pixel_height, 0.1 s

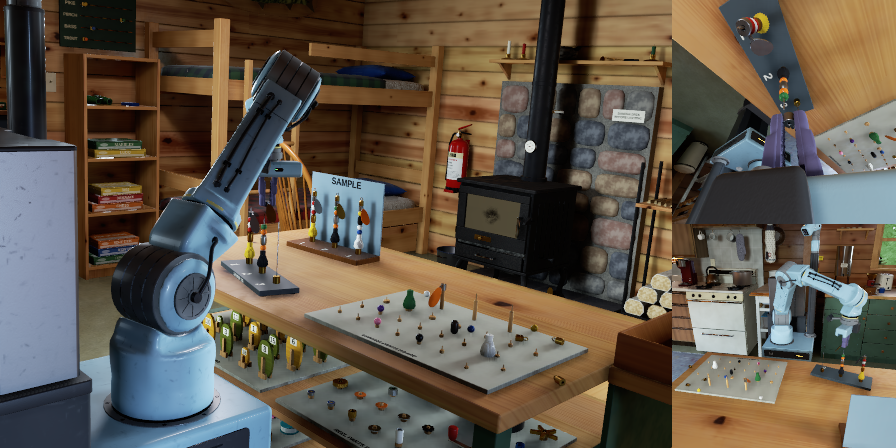R -142 253 1531, 1 100 -2, 96 0 27, 11. Base. Camera 432, 1 19 98, 100 -6 0

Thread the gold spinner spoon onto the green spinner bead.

R263201175500500500497 B500500500
